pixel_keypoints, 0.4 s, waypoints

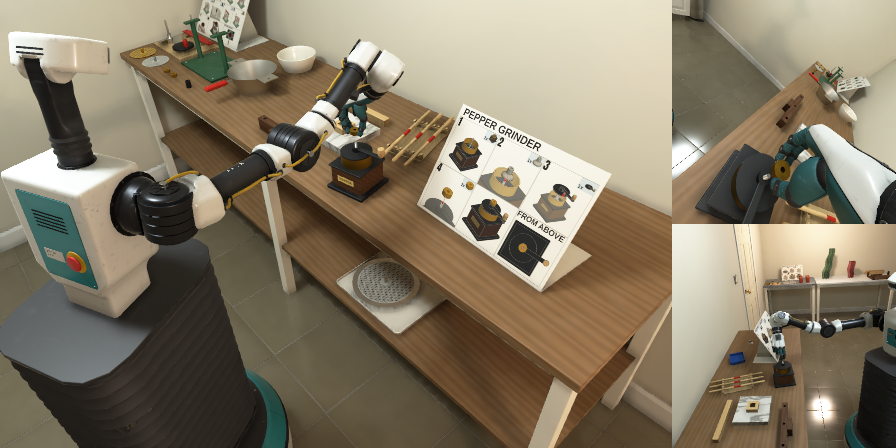R 53 -264 1414, 7 76 65, -73 -40 55, 21, tips 15 28 124, 24 64 125, 6 65 125, -10 43 56, -22 41 51. Base. Camera 909, -7 -76 -65

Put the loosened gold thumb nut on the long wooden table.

R503289502509351504504346500t502517495i499492498m500492497r500500500l501499501 B500500500
